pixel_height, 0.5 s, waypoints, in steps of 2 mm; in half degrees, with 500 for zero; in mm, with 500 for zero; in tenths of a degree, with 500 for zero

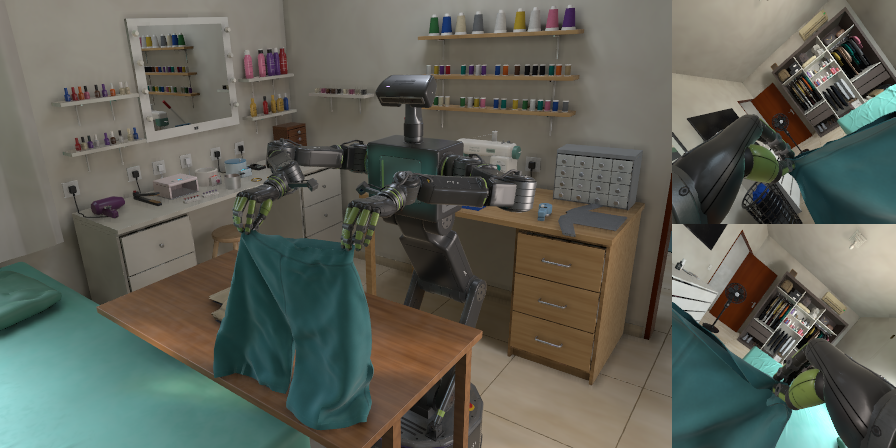R -247 456 1254, -34 80 -50, -46 -60 -66, 1, tips 17 36 124, 23 52 126, 4 54 124, -12 44 120, -27 49 110. L 5 428 1057, -42 74 -52, 45 67 59, 0, tips 16 -37 125, 22 -50 125, 8 -50 127, -13 -47 121, -28 -49 109. Base. Camera 1644, -2 34 94, 100 5 0

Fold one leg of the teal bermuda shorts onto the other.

R261239572509500494499t502528487i496480491m500495497r500500500l500501500 L361255586505500495500t503468485i497517492m497511495r500500500l500500500 B500500500
